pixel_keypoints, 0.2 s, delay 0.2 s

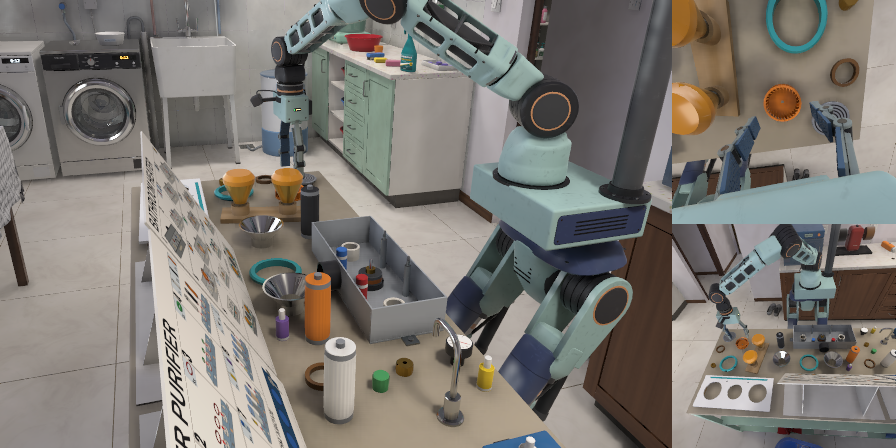R -112 -148 1443, -1 91 41, -41 -38 83, 89. Base. Camera 1361, 2 -91 -41

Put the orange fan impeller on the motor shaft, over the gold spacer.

R454355506463434507448414506 B500500500
